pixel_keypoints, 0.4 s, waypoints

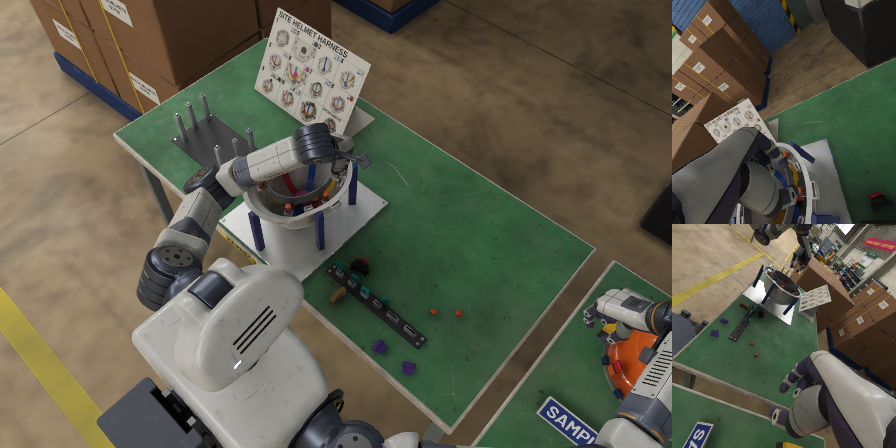R 517 209 1090, 0 57 82, -60 -66 45, 11, tips 15 28 125, 16 65 125, 6 44 74, -10 41 66, -22 39 59. L 13 -125 1321, 0 56 83, -41 76 -51, 14, tips 15 -27 124, 15 -67 125, 6 -44 74, -9 -40 66, -21 -39 59. Base. Camera 2113, 0 -56 -83

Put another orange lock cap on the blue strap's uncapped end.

R786617500768668499752647501t500500500i500501500m500500500r500500500l500500500 L549451516541504515550488515t500502500i500498500m500500500r500500499l500500500 B500500500
